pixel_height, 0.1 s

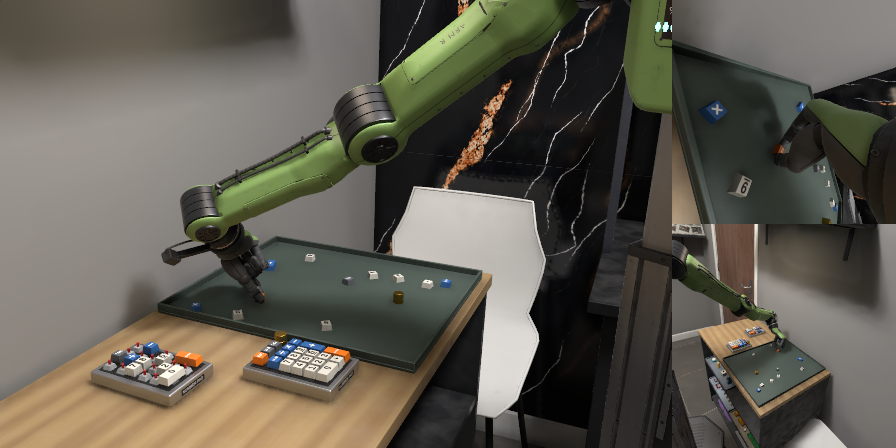R -131 479 1093, 46 88 6, -12 -1 99, 3, tips 15 34 124, 16 60 125, 7 44 66, -10 41 59. Base. Camera 500, 0 31 95, 100 -1 0

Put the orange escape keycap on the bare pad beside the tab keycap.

R257287029501501499497t501507498i501494498m500500500r500500500 B500500500
